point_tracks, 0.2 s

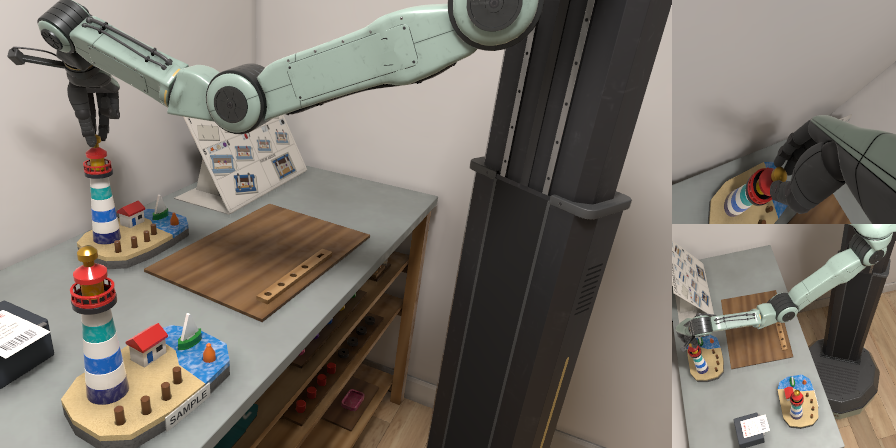R -504 -186 1154, -6 90 43, -9 -44 90, 19, tips 20 36 148, 31 75 150, 8 73 149, -13 51 68. Base. Camera 634, 6 -90 -43
0: (85.5, 75.4, 1.102)
1: (90.4, 136.6, 1.137)
2: (96.2, 131.1, 1.172)
3: (0.020, 0.036, 0.148)
4: (0.031, 0.075, 0.150)
5: (0.008, 0.073, 0.149)
6: (-0.013, 0.051, 0.068)
base: (0.000, 0.000, 0.000)

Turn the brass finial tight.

0: (85.4, 75.5, 1.103)
1: (93.0, 136.9, 1.137)
2: (93.5, 131.0, 1.172)
3: (0.019, 0.034, 0.148)
4: (0.031, 0.077, 0.150)
5: (0.008, 0.076, 0.149)
